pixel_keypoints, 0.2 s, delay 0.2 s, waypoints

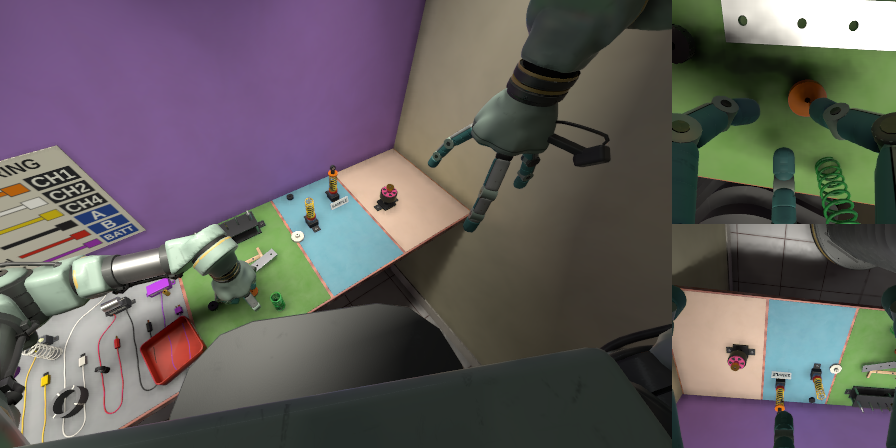R 227 -62 410, 0 60 80, -99 12 -9, 142, tips 0 -82 147, 71 41 147, -71 41 147. L -231 188 649, 0 60 80, 23 -78 58, 42, tips 0 30 147, 25 -14 147, -25 -14 146. Base. Camera 667, 0 -60 -80

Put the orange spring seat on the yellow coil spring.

R679340502 L398563517417580511408609518t500499500i501500500m500500500 B500500500
